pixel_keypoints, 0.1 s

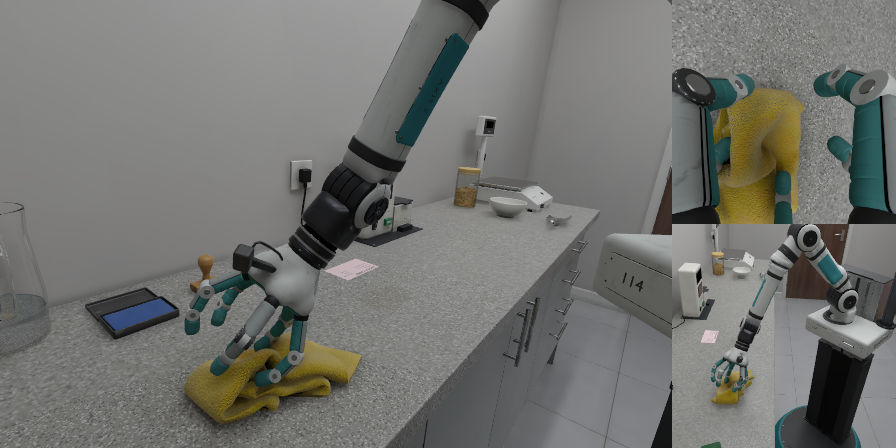R -135 156 478, -64 77 2, -7 -9 99, 99, tips 0 -54 147, 51 -17 146, 31 43 146, -39 52 144, -55 -18 146. Camera 359, 5 -96 -27

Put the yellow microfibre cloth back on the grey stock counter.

R461535488395671494409620486t500500500i500500500m500500500r506493502l500500501
